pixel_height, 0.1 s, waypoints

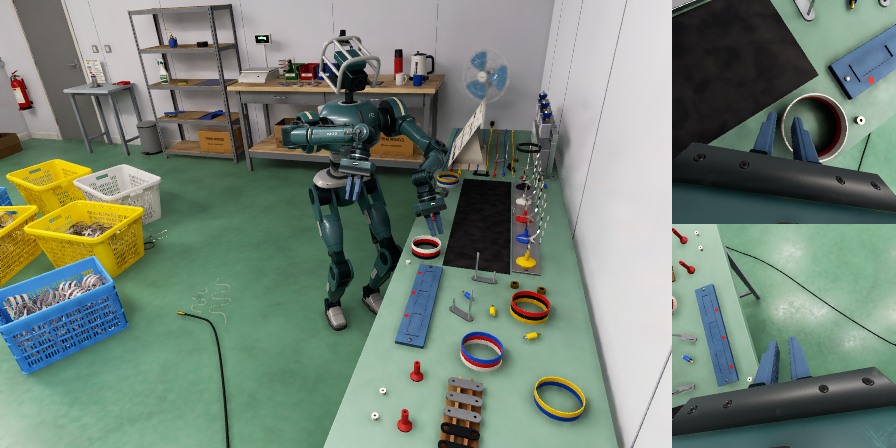R 17 613 1328, -24 87 -44, -90 -2 44, 15. L 328 823 1430, 22 87 -45, -90 0 -44, 22. Base. Camera 887, -3 47 88, 100 6 0

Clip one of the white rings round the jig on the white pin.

R351196274500500500500 L436236048500500501500 B500500500
